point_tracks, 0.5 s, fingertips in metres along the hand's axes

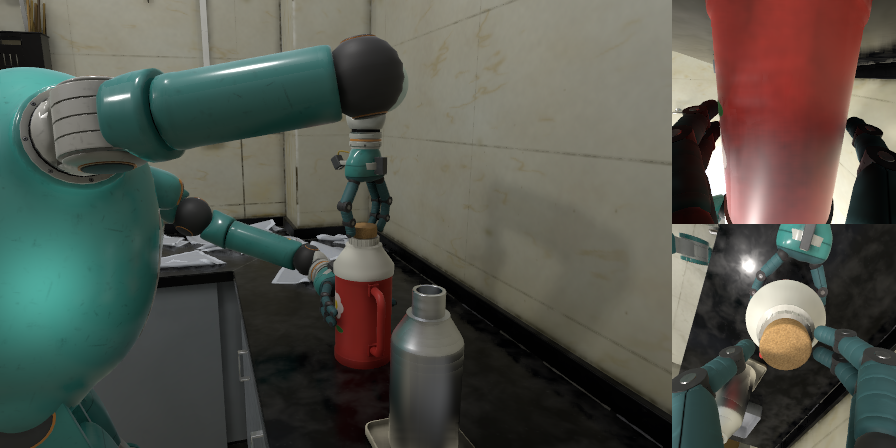R 53 3 890, -1 98 22, 67 -16 73, 57, tips 0 -38 146, 12 37 147, -12 37 147. L 51 169 937, 50 35 -79, 86 -12 49, 123, tips 0 71 146, 12 -69 147, -12 -69 147. Base. Camera 471, 0 -97 -22
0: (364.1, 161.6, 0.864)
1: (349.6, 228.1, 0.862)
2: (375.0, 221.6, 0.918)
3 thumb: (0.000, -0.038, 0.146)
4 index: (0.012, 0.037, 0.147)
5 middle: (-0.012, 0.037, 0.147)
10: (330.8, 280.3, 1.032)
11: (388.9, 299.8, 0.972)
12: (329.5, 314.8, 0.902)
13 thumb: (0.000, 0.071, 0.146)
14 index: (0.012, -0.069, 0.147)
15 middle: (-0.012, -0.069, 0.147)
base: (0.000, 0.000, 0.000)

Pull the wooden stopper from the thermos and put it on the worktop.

0: (364.1, 163.3, 0.864)
1: (355.2, 228.3, 0.874)
2: (370.1, 224.5, 0.907)
3 thumb: (0.000, 0.003, 0.132)
4 index: (0.012, 0.005, 0.139)
5 middle: (-0.012, 0.005, 0.139)
10: (333.2, 281.9, 1.024)
11: (385.9, 303.3, 0.957)
12: (339.5, 315.2, 0.902)
13 thumb: (0.000, 0.046, 0.150)
14 index: (0.012, -0.047, 0.150)
15 middle: (-0.012, -0.046, 0.150)
